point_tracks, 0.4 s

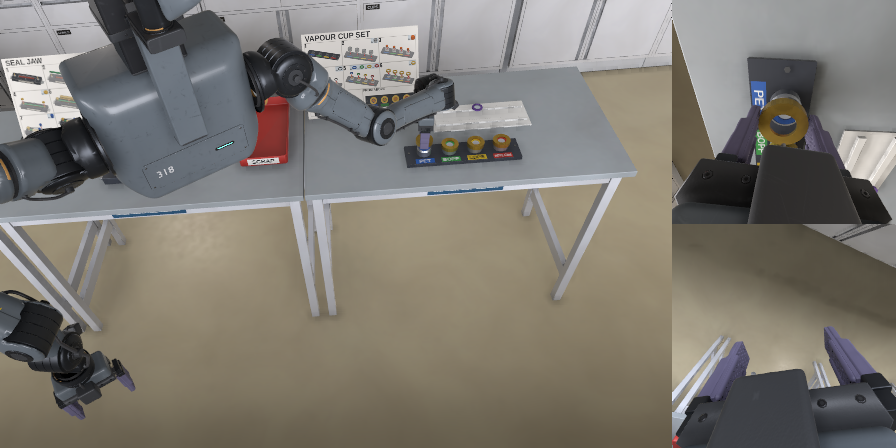R -470 351 1058, 6 64 77, -84 45 -30, 94. L 296 -287 1752, 7 63 77, 10 -77 63, 56. Base. Camera 1265, -6 -64 -77
0: (77.4, 371.4, 0.965)
1: (130.7, 381.0, 1.075)
2: (75.8, 411.6, 1.041)
10: (425.4, 109.2, 1.660)
11: (423.0, 130.3, 1.776)
12: (423.2, 145.5, 1.728)
base: (0.000, 0.000, 0.000)

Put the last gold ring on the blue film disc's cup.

10: (425.8, 112.6, 1.673)
11: (423.4, 134.0, 1.787)
12: (423.6, 147.8, 1.744)
